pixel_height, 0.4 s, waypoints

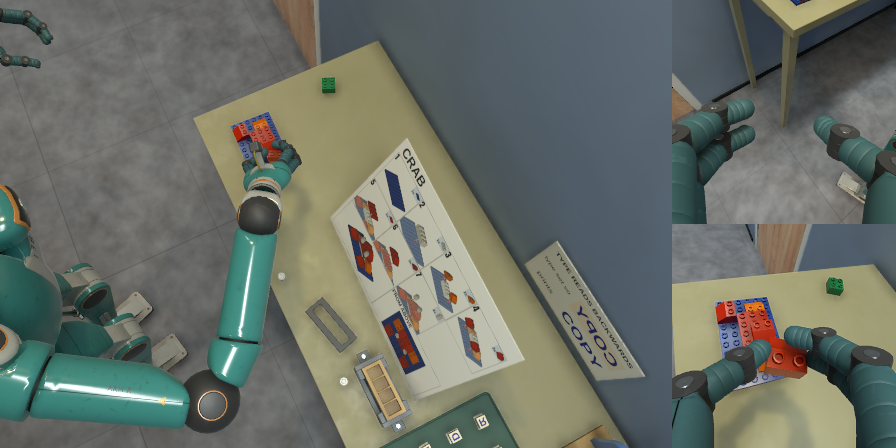R -124 988 480, 0 59 81, 96 -22 15, 17, tips 0 -18 145, 12 8 143, -12 24 147. L -631 977 714, 76 64 -15, -20 1 -98, 45, tips 0 32 145, 12 -31 146, -12 -31 147. Base. Camera 1130, 0 95 31, 100 0 0

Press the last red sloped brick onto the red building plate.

R259119149500466500486t500506498i500502500m500487496 L037048153500500500499t500500500i500500500m500500500 B500500500
